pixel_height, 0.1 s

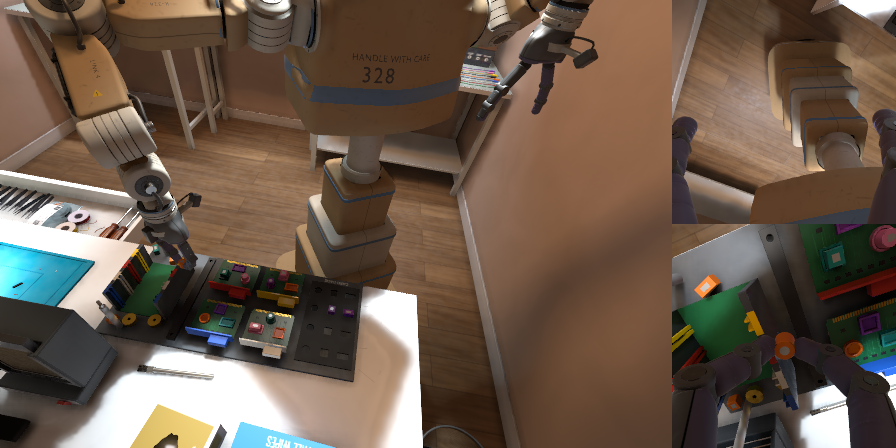R -275 574 401, 1 100 0, 86 0 -51, 10, tips 0 -13 146, 0 13 146. L 381 251 587, 0 100 0, -93 0 -38, 126, tips 0 75 146, 0 -74 147. Base. Camera 689, 8 72 69, 99 -11 0

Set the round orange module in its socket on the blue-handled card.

R190284093499493501490t500517493i500477489 L511109438500500500500 B500500500
